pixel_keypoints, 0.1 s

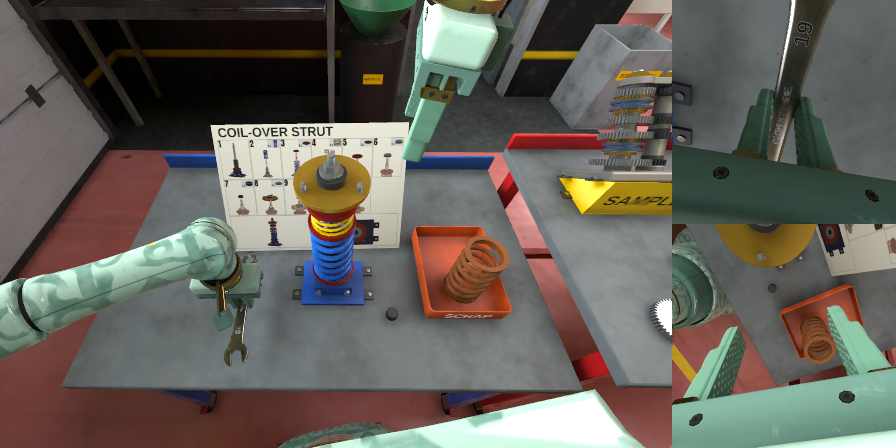R 89 -110 334, -10 58 81, 18 -79 59, 70. L -191 159 603, 0 59 81, -100 2 -1, 19. Base. Head -10 53. Camera 638, 0 -60 -80

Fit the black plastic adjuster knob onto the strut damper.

R625167502577393502579322501 L382539437396589446407586448 E501500
